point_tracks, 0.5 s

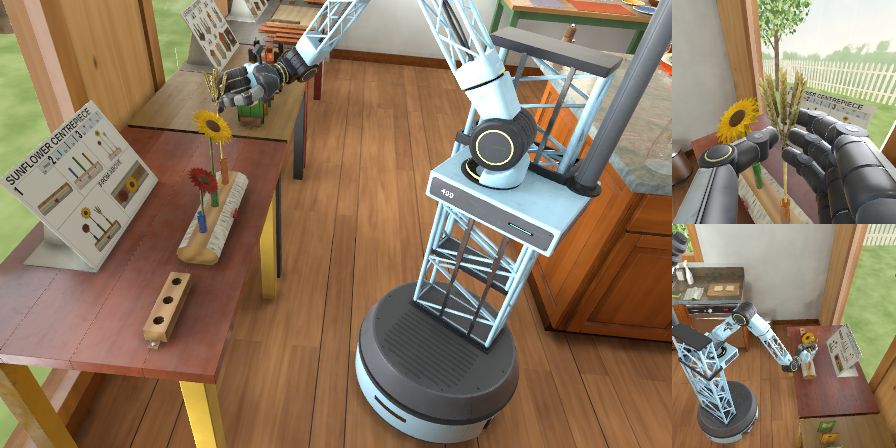R -308 -340 1246, -74 50 -45, -66 -47 58, 10, tips 0 -18 175, 30 15 178, 0 15 178, -30 8 177. Base. Camera 881, 7 -77 -63
0: (257.6, 81.8, 1.299)
1: (224.1, 99.4, 1.237)
2: (218.4, 96.0, 1.255)
3: (0.000, -0.018, 0.175)
4: (0.030, 0.015, 0.178)
5: (0.000, 0.015, 0.178)
6: (-0.030, 0.008, 0.177)
base: (0.000, 0.000, 0.000)

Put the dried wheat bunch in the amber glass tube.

0: (256.5, 86.5, 1.305)
1: (222.3, 103.8, 1.245)
2: (218.4, 101.4, 1.257)
3: (0.000, 0.007, 0.162)
4: (0.030, -0.005, 0.168)
5: (0.000, -0.006, 0.168)
6: (-0.030, 0.002, 0.174)
